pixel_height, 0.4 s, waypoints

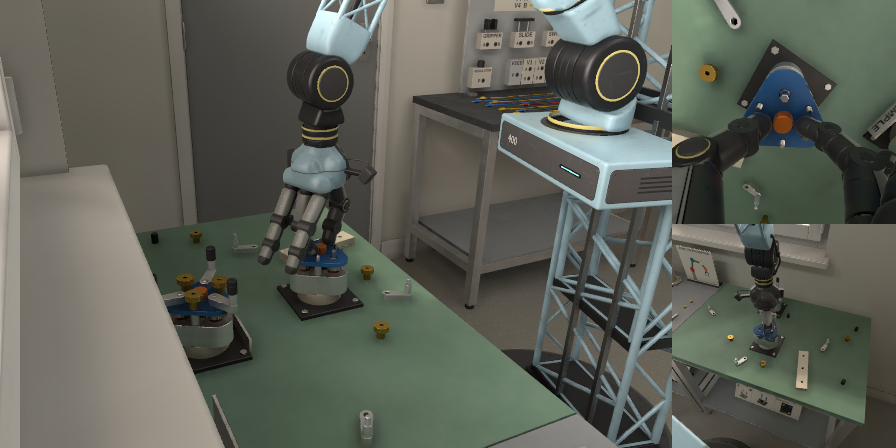R -18 443 959, 1 100 2, -57 2 -82, 24, tips 0 -25 176, 30 117 163, 0 22 178, -30 112 167. Base. Camera 562, 1 40 92, 100 -2 0

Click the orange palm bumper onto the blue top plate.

R319232131500500500501t500500500i500507495m500500500r500512490 B500500500
